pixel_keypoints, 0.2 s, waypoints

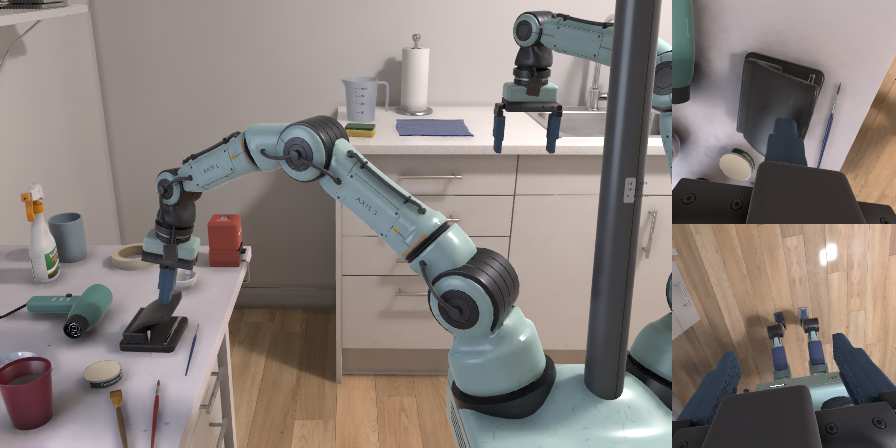R 375 -155 1307, 0 93 36, 100 0 -2, 94. L -326 136 1256, -20 91 35, 98 20 6, 0. Camera 670, 0 -93 -36

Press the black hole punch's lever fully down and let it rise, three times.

R692292500 L340536505
